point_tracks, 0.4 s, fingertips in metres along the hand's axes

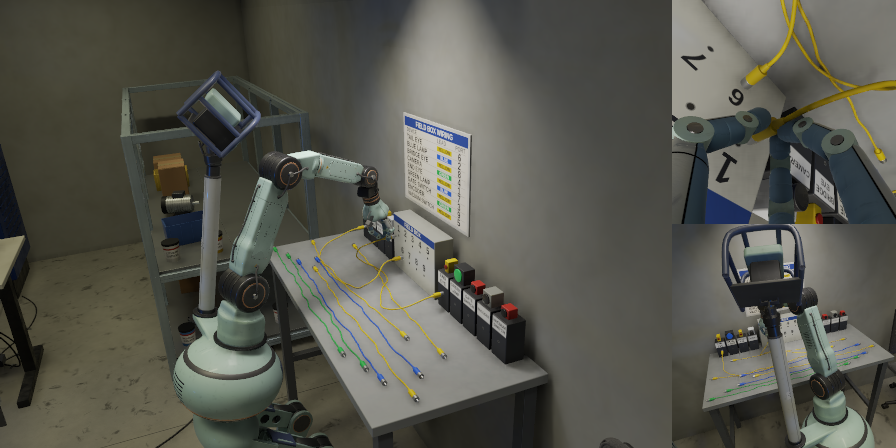R 171 46 2027, 30 83 47, -65 -18 74, 6, tips 0 -21 145, 0 2 144, -10 1 146. Base. Camera 937, -7 -93 -37
0: (373.6, 207.6, 1.971)
1: (385.2, 236.4, 2.018)
2: (380.1, 235.0, 2.037)
3 thumb: (0.000, -0.021, 0.145)
4 index: (0.000, 0.002, 0.144)
5 middle: (-0.010, 0.001, 0.146)
base: (0.000, 0.000, 0.000)

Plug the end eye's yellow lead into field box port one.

0: (374.5, 207.3, 1.973)
1: (387.3, 236.4, 2.015)
2: (379.7, 234.4, 2.043)
3 thumb: (0.000, -0.001, 0.135)
4 index: (-0.023, -0.013, 0.123)
5 middle: (0.021, -0.012, 0.123)
